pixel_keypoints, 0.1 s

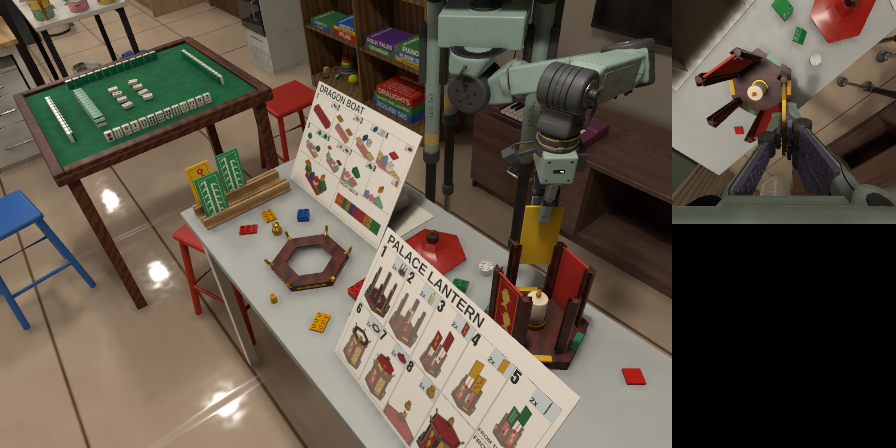R 381 -22 938, 12 75 65, 14 -66 74, 3. Base. Camera 891, -11 -75 -65

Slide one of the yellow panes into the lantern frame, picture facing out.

R713427529704509529702500524 B500500500
